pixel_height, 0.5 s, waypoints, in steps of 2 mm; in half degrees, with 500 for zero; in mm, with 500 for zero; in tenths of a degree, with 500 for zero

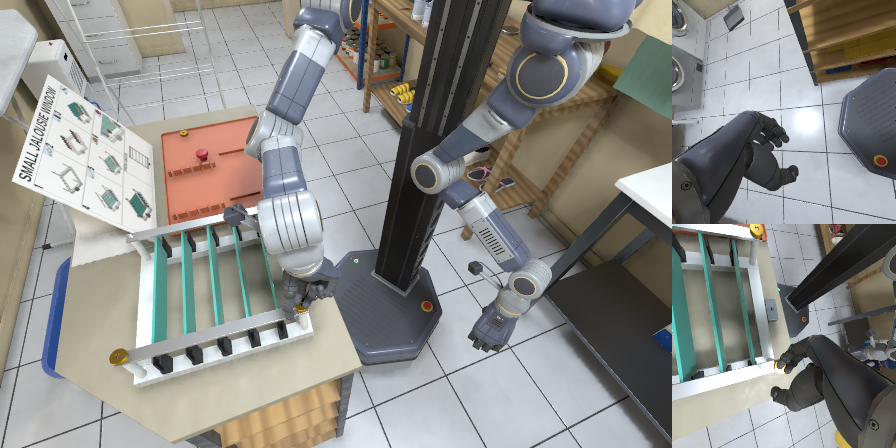R -60 543 271, -21 88 -42, 40 47 79, 28, tips 15 25 125, 23 67 126, 6 68 126, -10 40 66, -21 39 60. L 392 841 364, 26 91 33, 56 -42 71, 38, tips 15 -20 124, 21 -73 125, 4 -74 125, -12 -74 122, -28 -76 110. Base. Camera 1547, 1 77 64, 100 -1 0

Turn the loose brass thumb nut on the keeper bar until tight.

R293302498500581500501t500499500i501502499m500500500r500500500l500500500 L480325353500500500501t500500500i500500501m500500500r500500500l500500500 B500500500
